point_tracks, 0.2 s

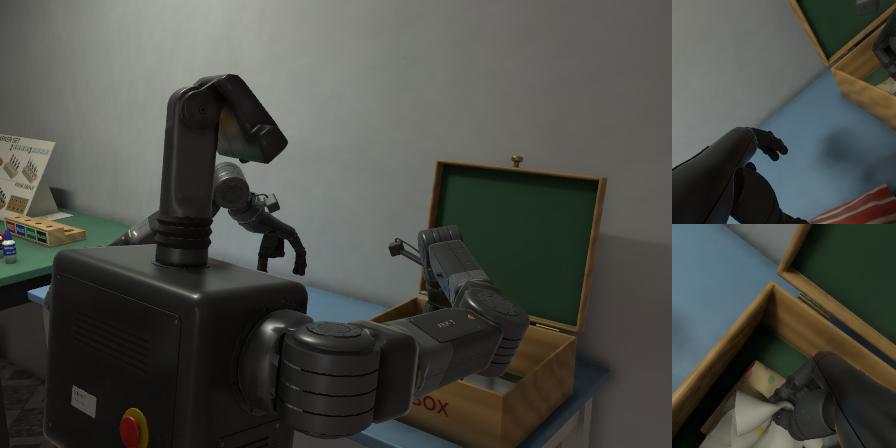R 175 243 1341, -31 95 -2, 59 21 78, 0, tips 13 39 125, 25 49 125, 2 50 125, -10 43 56, -22 42 51. L -110 101 1427, 3 98 22, -70 18 -69, 80, tips 15 1 124, 24 -94 125, 7 -94 125, -10 -40 66, -22 -39 60. Base. Camera 615, -1 -97 -25
0: (446.9, 291.0, 1.343)
1: (424.8, 350.9, 1.333)
2: (429.9, 351.6, 1.349)
3: (0.013, 0.039, 0.125)
4: (0.025, 0.049, 0.125)
5: (0.002, 0.050, 0.125)
6: (-0.010, 0.043, 0.056)
7: (-0.022, 0.042, 0.051)
10: (277.2, 214.8, 1.400)
11: (261.2, 278.7, 1.392)
12: (298.4, 267.5, 1.461)
13: (0.015, 0.001, 0.124)
14: (0.024, -0.094, 0.125)
15: (0.007, -0.094, 0.125)
16: (-0.010, -0.040, 0.066)
17: (-0.022, -0.039, 0.060)
base: (0.000, 0.000, 0.000)

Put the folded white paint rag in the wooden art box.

0: (447.8, 291.8, 1.344)
1: (425.6, 351.6, 1.334)
2: (430.7, 352.3, 1.350)
3: (0.017, 0.062, 0.115)
4: (0.020, 0.038, 0.121)
5: (0.005, 0.039, 0.119)
7: (-0.021, 0.042, 0.051)
10: (277.2, 214.7, 1.400)
11: (261.2, 278.6, 1.392)
12: (298.5, 267.4, 1.461)
13: (0.015, 0.000, 0.124)
17: (-0.021, -0.039, 0.060)
